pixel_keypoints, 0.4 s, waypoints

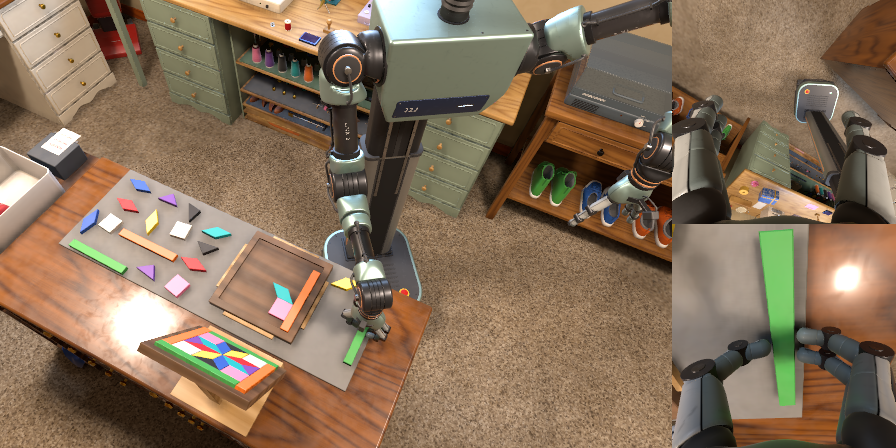R 75 287 1204, -6 53 84, 90 40 -19, 25, tips 0 -22 130, 12 21 131, -12 20 131. L 647 -14 1071, -6 54 84, -98 11 -14, 126, tips 0 75 145, 12 -74 147, -12 -74 147. Base. Camera 2084, 6 -54 -84

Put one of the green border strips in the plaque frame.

R531631500521651499533659501t500502500i500495500m500495500 L794445500736494500790485500 B500500500
